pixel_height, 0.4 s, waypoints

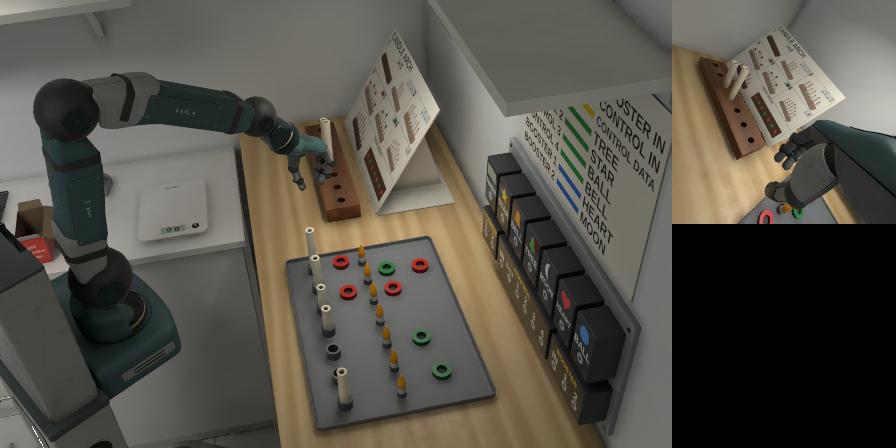R -125 950 1293, -2 100 -1, 82 3 58, 28, tips 15 26 124, 24 68 125, 6 69 125. Base. Camera 1131, -5 64 77, 100 7 0

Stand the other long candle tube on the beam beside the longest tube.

R308221148501521497499t500500500i500500500m500500500 B500500500
